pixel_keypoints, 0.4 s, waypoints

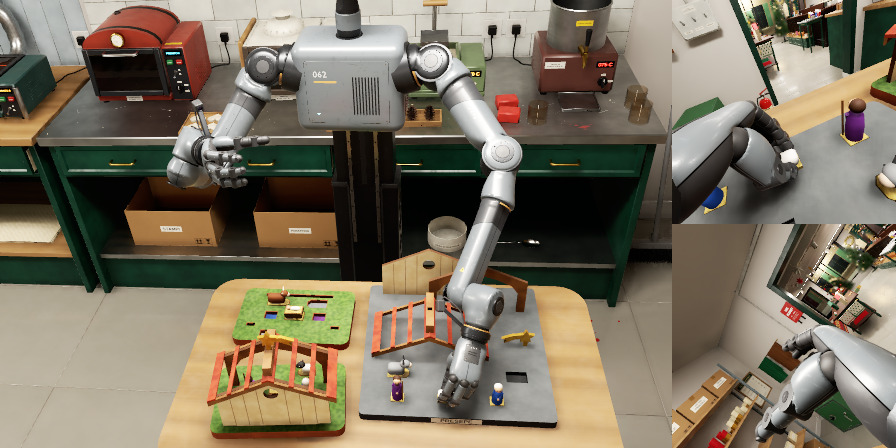R -163 -137 1273, 93 -2 -37, -32 49 -81, 96, tips 17 -13 122, 29 106 123, 6 107 125, -18 107 121. L 243 376 1475, -28 80 54, 12 -52 84, 15, tips 17 -28 123, 25 -60 125, 6 -59 124, -13 -40 62. Base. Camera 1251, -7 -79 -60

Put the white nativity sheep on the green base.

R361397500 L629684491608736487608747495t501486497i499508498m500506497r500500497 B500500500
